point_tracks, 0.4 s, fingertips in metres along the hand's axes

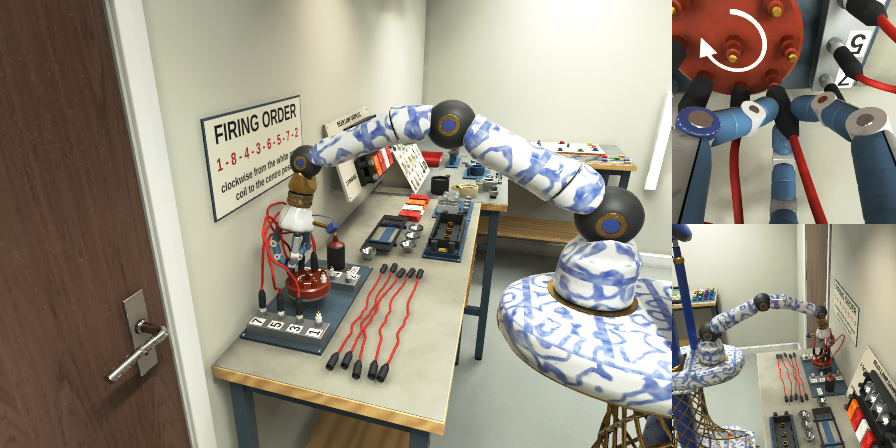R -114 94 1074, -19 94 29, -72 7 -69, 11, tips 0 -13 145, 13 7 145, -11 6 146. Base. Camera 623, -3 -93 -37
0: (296.1, 215.1, 1.038)
1: (293.2, 260.7, 1.084)
2: (283.1, 262.4, 1.063)
3 thumb: (0.000, -0.013, 0.145)
4 index: (0.013, 0.007, 0.145)
5 middle: (-0.011, 0.006, 0.146)
base: (0.000, 0.000, 0.000)

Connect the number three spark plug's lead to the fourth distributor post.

0: (293.2, 220.4, 1.034)
1: (295.1, 263.3, 1.092)
2: (285.2, 266.7, 1.073)
3 thumb: (0.000, 0.008, 0.132)
4 index: (-0.015, -0.008, 0.125)
5 middle: (0.016, -0.009, 0.125)
